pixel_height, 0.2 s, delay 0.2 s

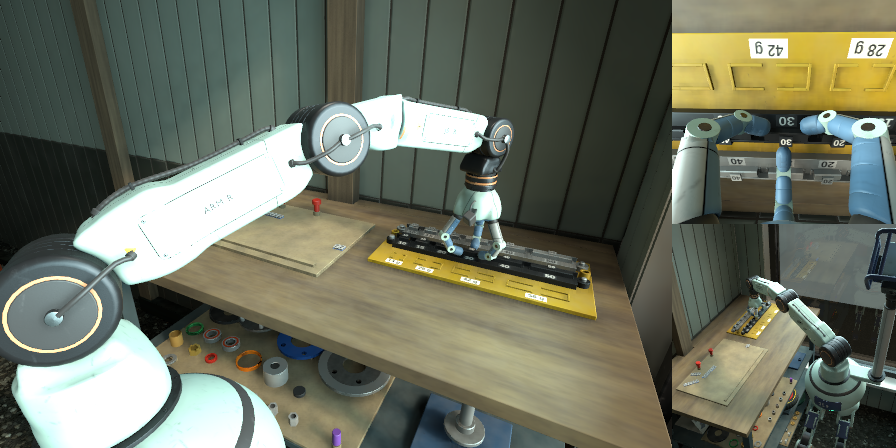R 295 383 725, 4 100 -1, -52 3 85, 36, tips 0 -25 133, 24 14 133, -22 12 133. Base. Camera 414, 0 40 92, 100 0 0

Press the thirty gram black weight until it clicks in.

R472244047503501500499t500500500i498498500m500500500
